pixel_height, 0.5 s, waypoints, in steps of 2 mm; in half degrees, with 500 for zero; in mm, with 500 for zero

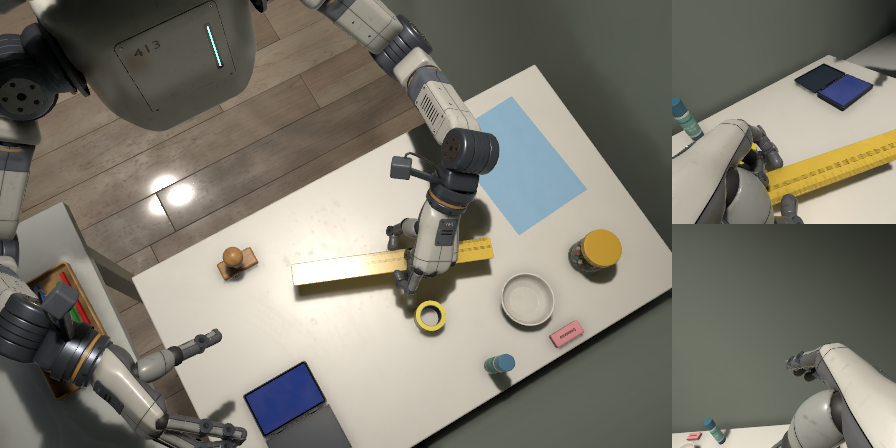R -124 733 16, 86 47 18, 30 -20 -93, 96, tips 15 -12 123, 21 106 124, 4 106 125, -13 107 122, -28 104 102. L 92 943 204, -49 87 -6, -14 -1 99, 18, tips 17 -23 107, 17 -68 107, 6 -44 65, -10 -42 58, -22 -40 53. Camera 1805, 1 96 27, 100 -1 0

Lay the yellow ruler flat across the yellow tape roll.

R222385536 L425303428499463499485t500494497i501507497m500499498r499499498l500499499
